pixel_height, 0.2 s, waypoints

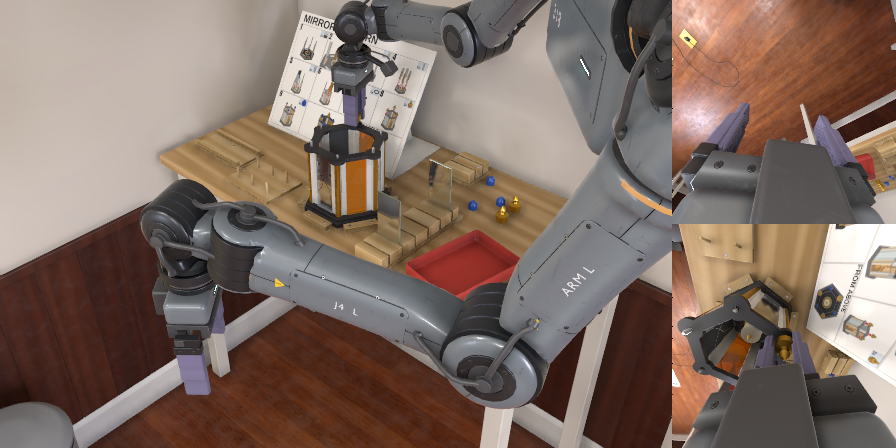R 20 740 1423, 0 100 0, 44 0 90, 25. L -182 671 659, 0 100 0, 5 0 100, 94. Base. Camera 917, -2 58 81, 100 3 0

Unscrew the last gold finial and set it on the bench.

R354116176500456500512 L205353247 B500500500
